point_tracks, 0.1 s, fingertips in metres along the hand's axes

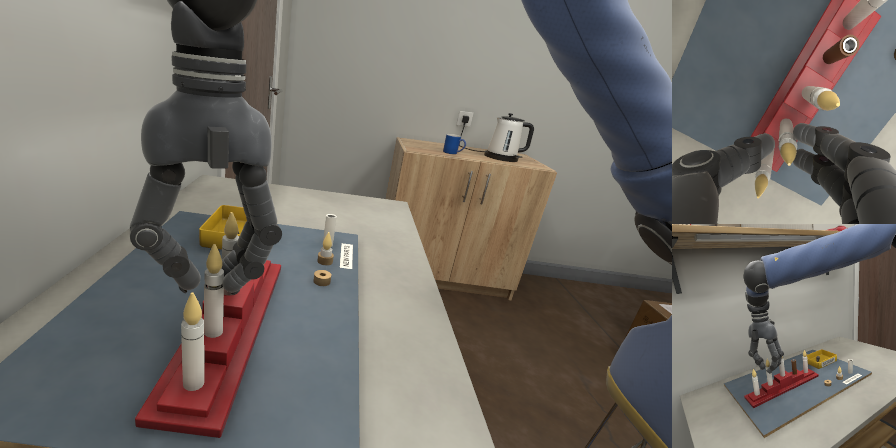R -130 47 412, -12 92 38, 90 -6 43, 19, tips 0 -22 176, 15 19 178, -15 20 178. Camera 1198, 12 -92 -38
0: (209.1, 154.3, 0.366)
1: (189.5, 270.4, 0.404)
2: (228.3, 266.2, 0.420)
3 thumb: (0.000, -0.022, 0.176)
4 index: (0.015, 0.019, 0.178)
5 middle: (-0.015, 0.020, 0.178)

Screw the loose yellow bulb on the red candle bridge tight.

0: (210.6, 154.0, 0.366)
1: (196.8, 272.4, 0.401)
2: (223.3, 264.1, 0.422)
3 thumb: (0.000, -0.017, 0.176)
4 index: (0.015, 0.014, 0.178)
5 middle: (-0.015, 0.015, 0.178)
